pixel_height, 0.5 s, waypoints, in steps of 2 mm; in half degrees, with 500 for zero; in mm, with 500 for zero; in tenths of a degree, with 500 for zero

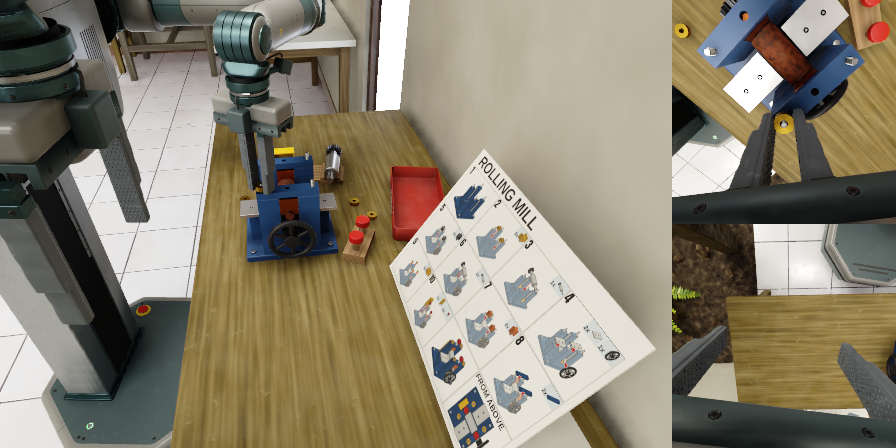R -219 286 316, 0 100 0, 2 0 100, 128. L -139 446 686, 0 100 0, 89 0 -46, 21. Base. Camera 1424, 0 62 79, 100 0 0

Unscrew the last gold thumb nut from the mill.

R108254569 L261183489500355500490 B500500500
